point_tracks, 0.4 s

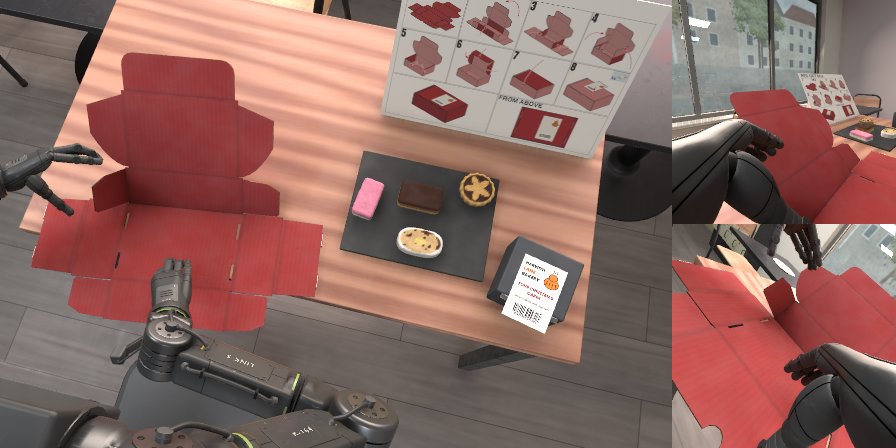R -287 125 983, -7 21 97, -20 -96 20, 81, tips 12 -10 103, 18 89 104, 3 89 106, -11 90 102, -24 88 86. L -429 -66 948, 73 38 57, -50 86 6, 81, tips 13 11 103, 18 -89 104, 3 -90 105, -11 -90 102, -24 -88 86. Base. Camera 1812, -1 -30 -95
0: (154.9, 287.0, 0.866)
1: (175.9, 322.5, 0.974)
2: (167.4, 266.1, 0.993)
3: (0.012, -0.010, 0.103)
4: (0.018, 0.089, 0.104)
5: (0.003, 0.089, 0.106)
6: (-0.011, 0.090, 0.102)
7: (-0.024, 0.088, 0.086)
10: (6.0, 151.7, 0.880)
11: (67.2, 209.8, 0.951)
12: (95.5, 158.3, 0.945)
13: (0.013, 0.011, 0.103)
14: (0.018, -0.089, 0.104)
15: (0.003, -0.090, 0.105)
16: (-0.011, -0.090, 0.102)
17: (-0.024, -0.088, 0.086)
base: (0.000, 0.000, 0.000)

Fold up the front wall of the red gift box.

0: (171.1, 344.9, 0.855)
1: (181.7, 359.7, 0.974)
2: (168.4, 303.5, 0.971)
10: (53.9, 166.0, 0.845)
11: (86.8, 218.9, 0.948)
12: (134.8, 189.0, 0.934)
13: (0.013, 0.011, 0.104)
